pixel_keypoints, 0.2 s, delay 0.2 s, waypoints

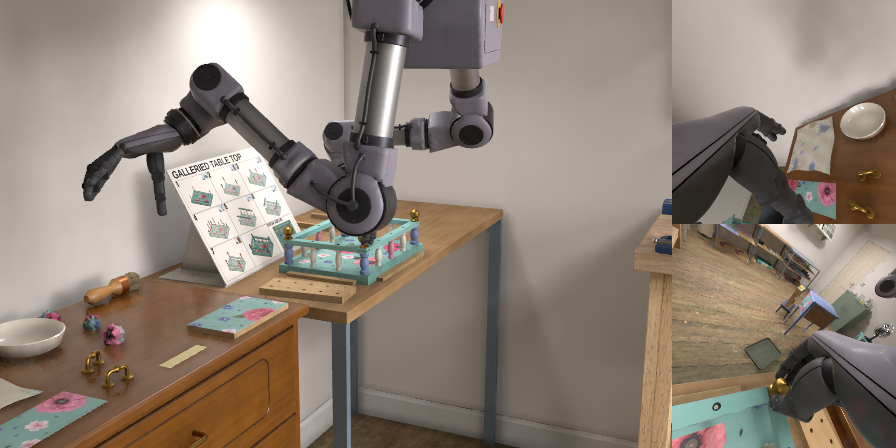R 66 30 2024, 1 97 23, 36 21 -91, 20, tips 15 29 125, 22 63 125, 5 64 125, -11 40 66, -27 38 59. L -343 -37 1434, -20 98 -6, 96 21 18, 96, tips 15 12 123, 26 -105 124, 5 -106 125, -16 -106 122, -40 -102 103. Base. Camera 604, -1 -97 -23

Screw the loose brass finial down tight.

R527442500526516497529520503t502516495i499491498m500495498r500500496l500500497 L307359500 B501500500
